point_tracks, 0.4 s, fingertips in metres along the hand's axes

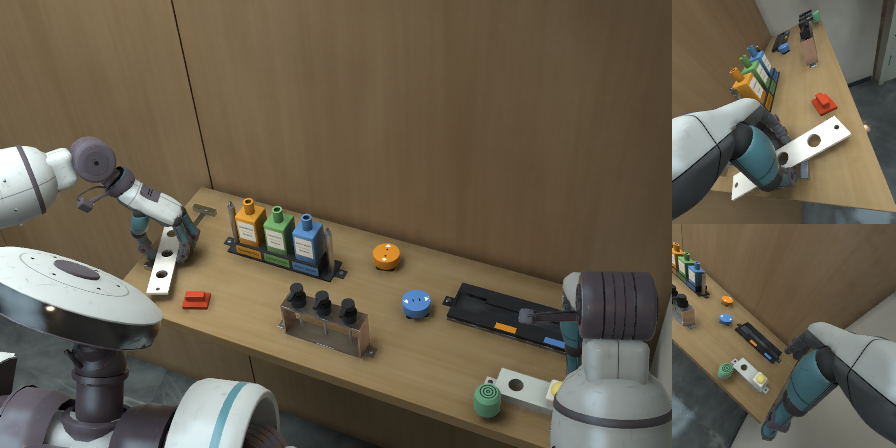R 344 174 1271, 7 72 69, 20 -69 70, 119, tips 21 -14 152, 30 130 154, 6 130 155. L -351 58 1839, 4 78 62, -100 2 4, 42, tips 21 -25 153, 34 -87 155, 9 -88 155. Camera 1301, -7 -73 -68
0: (584.9, 287.7, 1.189)
1: (574.1, 383.2, 1.223)
2: (574.7, 307.4, 1.320)
3 thumb: (0.021, -0.014, 0.152)
4 index: (0.030, 0.130, 0.154)
5 middle: (0.006, 0.130, 0.155)
10: (156.7, 205.3, 1.764)
11: (151.3, 251.3, 1.840)
12: (180.8, 250.8, 1.838)
13 thumb: (0.021, -0.025, 0.153)
14 index: (0.034, -0.087, 0.155)
15 middle: (0.009, -0.088, 0.155)

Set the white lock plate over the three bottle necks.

0: (584.9, 287.8, 1.189)
1: (574.1, 383.2, 1.222)
2: (574.7, 307.4, 1.320)
10: (156.7, 205.3, 1.764)
11: (155.6, 251.2, 1.840)
12: (176.6, 250.9, 1.838)
13 thumb: (0.022, -0.041, 0.151)
14 index: (0.033, -0.080, 0.153)
15 middle: (0.009, -0.081, 0.153)
